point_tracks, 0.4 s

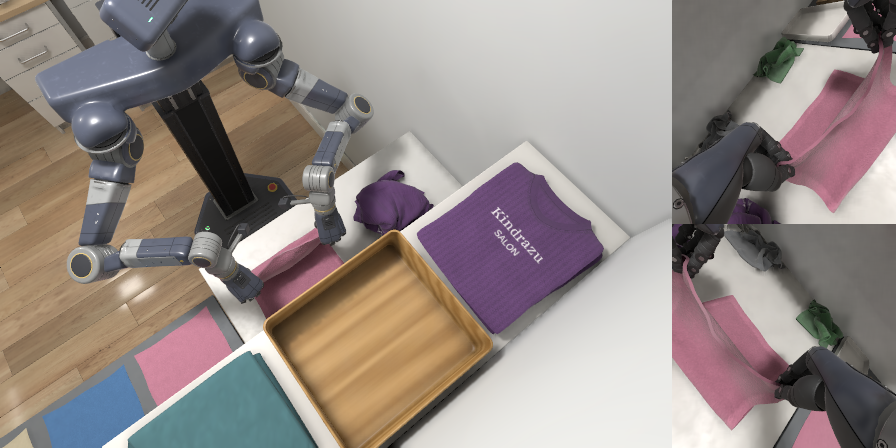R -241 173 1164, -15 25 96, 79 61 -4, 0, tips 16 46 125, 22 56 127, 4 50 127, -12 47 122, -28 49 109. L -35 35 1220, -6 19 98, -30 -94 16, 0, tips 17 -42 125, 22 -53 126, 4 -47 125, -13 -47 122, -28 -49 110. Base. Camera 1286, 0 -37 -93
0: (248.1, 278.3, 1.050)
1: (247.6, 281.4, 1.165)
2: (253.1, 285.7, 1.164)
3: (0.016, 0.046, 0.125)
4: (0.022, 0.056, 0.127)
5: (0.004, 0.050, 0.127)
6: (-0.012, 0.047, 0.122)
7: (-0.028, 0.049, 0.109)
10: (324.5, 227.6, 1.102)
11: (322.3, 231.6, 1.221)
12: (324.3, 237.9, 1.218)
13: (0.017, -0.042, 0.125)
14: (0.022, -0.053, 0.126)
15: (0.004, -0.047, 0.125)
16: (-0.013, -0.047, 0.122)
17: (-0.028, -0.049, 0.110)
base: (0.000, 0.000, 0.000)

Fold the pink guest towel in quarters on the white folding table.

0: (260.3, 295.1, 1.069)
1: (256.2, 294.1, 1.183)
2: (261.6, 298.6, 1.184)
3: (0.022, 0.092, 0.096)
4: (0.018, 0.023, 0.111)
5: (0.005, 0.034, 0.118)
10: (333.8, 245.0, 1.121)
11: (329.4, 244.2, 1.241)
12: (331.6, 250.5, 1.239)
13: (0.022, -0.085, 0.097)
14: (0.018, -0.023, 0.111)
15: (0.005, -0.035, 0.118)
16: (-0.013, -0.048, 0.122)
